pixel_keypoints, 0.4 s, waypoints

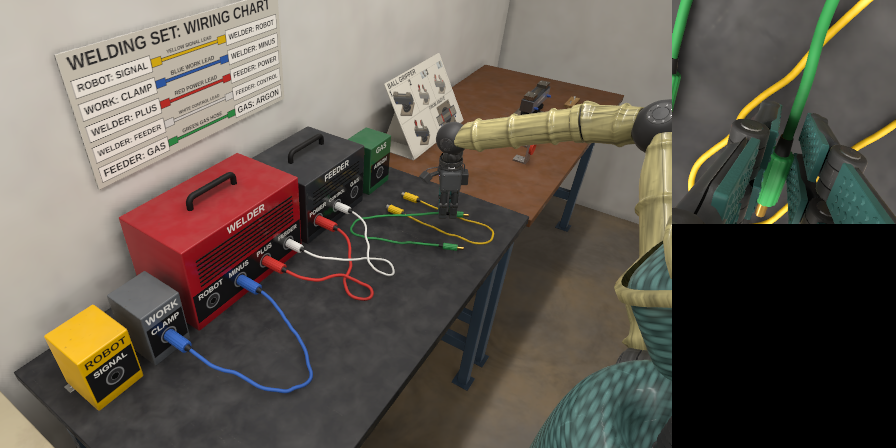R 324 -41 1503, 7 81 59, 11 -59 80, 17. Base. Camera 932, 0 -80 -60

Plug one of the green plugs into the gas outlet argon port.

R620399521619453527615448518 B500500500
